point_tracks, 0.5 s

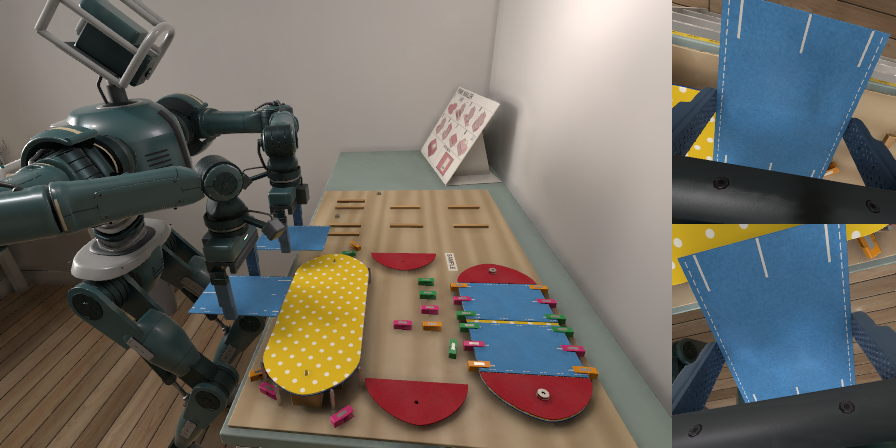R -163 116 658, 7 89 45, -14 46 -88, 109. L -97 21 834, 6 89 45, 13 -46 88, 109. Base. Camera 494, -7 -89 -45
0: (228.8, 228.8, 0.604)
1: (254.0, 268.4, 0.715)
2: (228.0, 313.5, 0.602)
10: (284.5, 182.0, 0.779)
11: (297.6, 219.5, 0.890)
12: (283.9, 247.4, 0.777)
base: (0.000, 0.000, 0.000)

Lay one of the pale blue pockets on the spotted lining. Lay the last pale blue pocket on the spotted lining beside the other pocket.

0: (229.1, 229.0, 0.605)
1: (253.6, 269.3, 0.713)
2: (229.0, 312.3, 0.605)
10: (284.8, 182.1, 0.779)
11: (297.6, 220.2, 0.887)
12: (284.6, 246.8, 0.780)
base: (0.033, -0.043, 0.001)
